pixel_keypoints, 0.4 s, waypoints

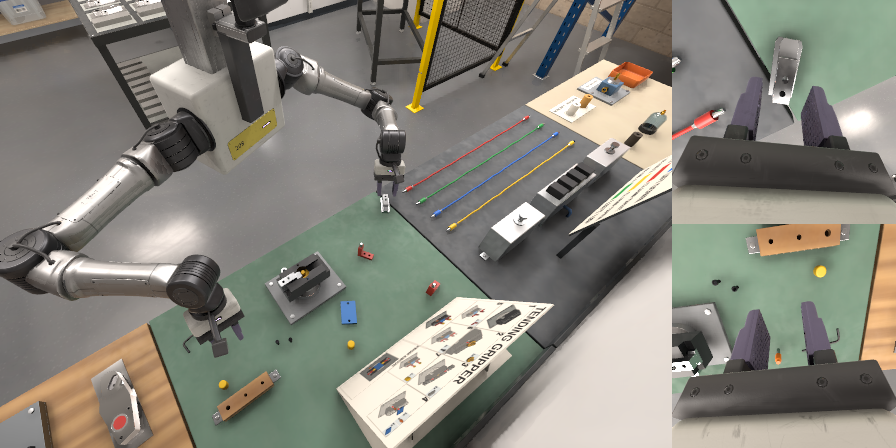R -233 242 676, 14 80 59, -78 46 -44, 34. L 173 -114 1079, -1 82 58, -100 -3 3, 41. Base. Camera 868, 0 -59 -81

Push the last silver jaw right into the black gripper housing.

R370612500 L552410522539456520557457521 B500500500
